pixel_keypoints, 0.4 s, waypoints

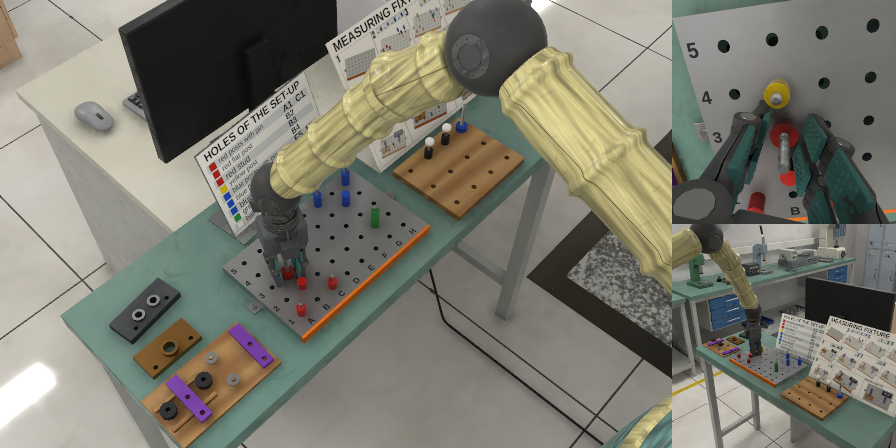R -92 83 1417, 2 61 79, 93 -30 21, 31. Camera 1212, -3 -61 -79

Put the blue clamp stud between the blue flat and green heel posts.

R448467468440536470467523471
